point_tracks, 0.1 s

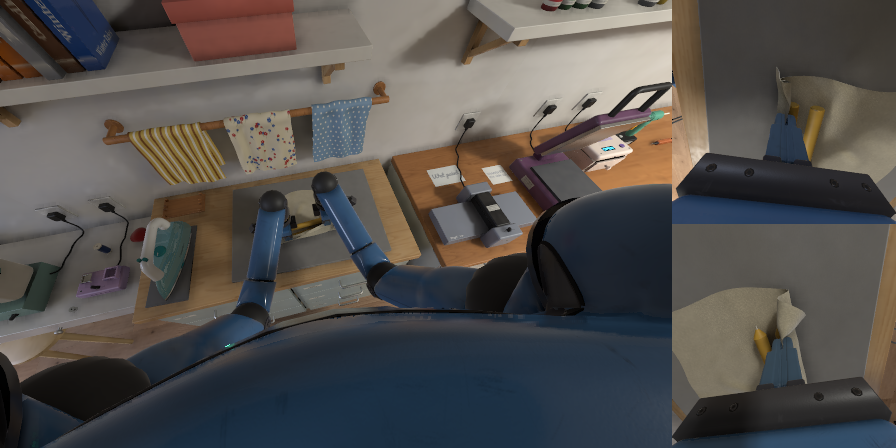R -34 -10 855, 0 48 88, 23 85 -46, 2. L -179 47 840, 0 48 88, -23 -85 47, 2. Base. Camera 1663, 0 -48 -88
0: (325.0, 202.9, 0.750)
1: (325.6, 218.0, 0.860)
2: (326.8, 222.9, 0.850)
10: (280.3, 219.7, 0.735)
11: (286.8, 232.9, 0.845)
12: (287.6, 238.1, 0.835)
base: (0.000, 0.000, 0.000)

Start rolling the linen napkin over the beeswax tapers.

0: (324.2, 200.5, 0.759)
1: (324.9, 215.6, 0.870)
2: (326.1, 220.6, 0.860)
10: (280.0, 217.2, 0.740)
11: (286.5, 230.4, 0.851)
12: (287.3, 235.8, 0.840)
